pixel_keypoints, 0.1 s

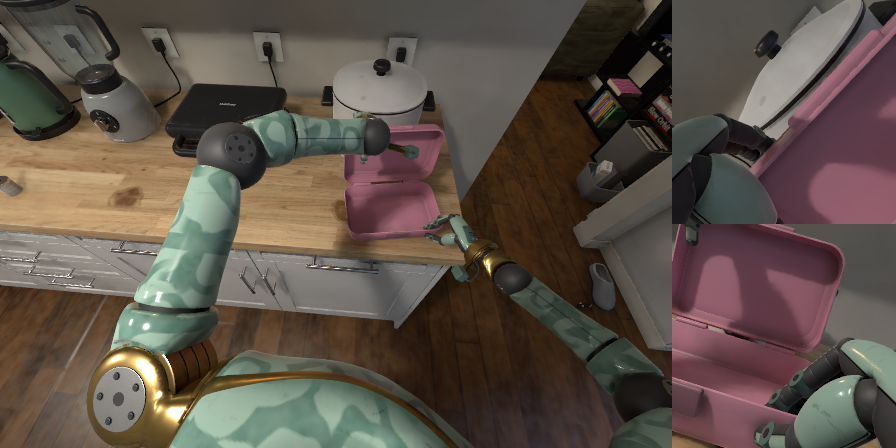R 219 16 637, -53 8 85, 11 -98 17, 2, tips 13 29 105, 18 44 106, 3 44 106. L 57 -180 611, -2 27 96, 7 96 -26, 66, tips 13 0 104, 18 -79 105, 4 -78 105. Camera 580, 0 -55 -84

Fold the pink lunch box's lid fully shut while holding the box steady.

R641504499591514500592505499t500503499i500497499m500499499 L534350458527421475527370464t500500500i500501500m500500500
